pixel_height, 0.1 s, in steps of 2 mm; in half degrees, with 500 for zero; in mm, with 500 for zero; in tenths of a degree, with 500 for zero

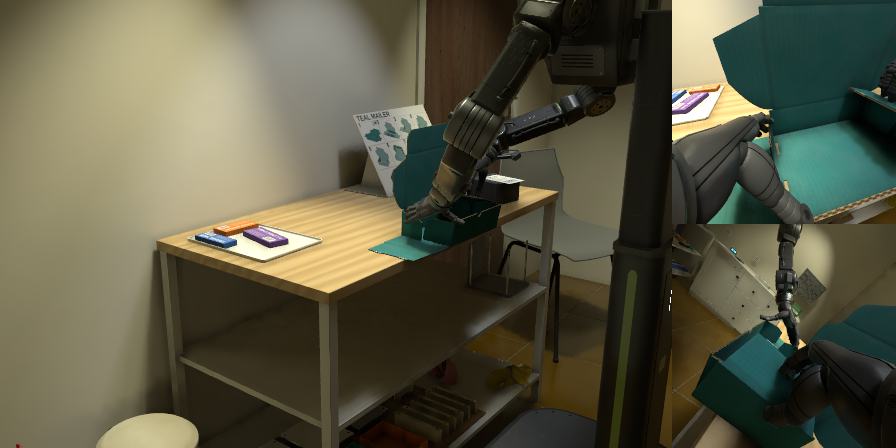R 381 447 1884, -21 95 -23, -63 -31 -71, 44, tips 13 11 105, 18 67 105, 4 68 105, -11 68 102, -23 69 92. L 256 480 1700, 36 81 47, 80 -1 -60, 81, tips 16 32 89, 20 -113 87, 3 -111 90, -11 -111 88, -26 -105 70. Base. Camera 1339, 0 27 96, 100 1 0

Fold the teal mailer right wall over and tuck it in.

R471192445500500500499t500500500i500500500m500500500r500500500 L436224425500500502500t497499500i495509506m499499500r500500500l500499499 B500500500
